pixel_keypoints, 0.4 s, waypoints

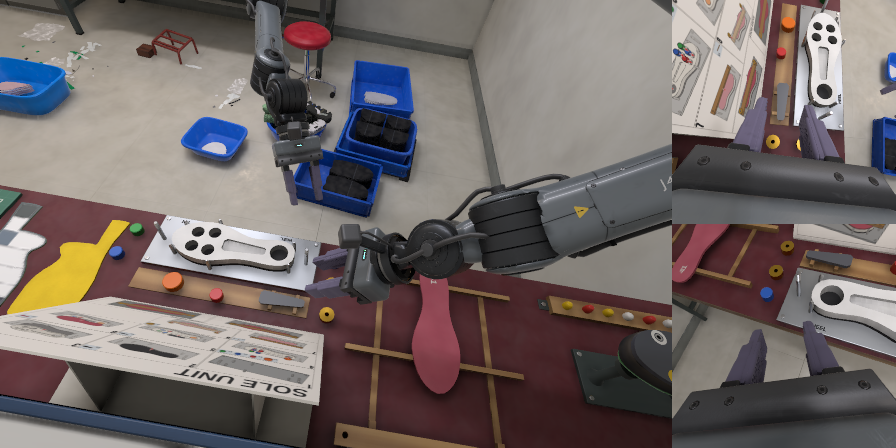R -64 -58 709, 18 97 18, -93 22 -28, 45. L -26 85 529, -75 26 60, 20 -78 59, 40. Base. Camera 646, 10 -58 -81

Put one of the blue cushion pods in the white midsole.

R490449452515529451486540450 L545555500487553500479602500 B500500500
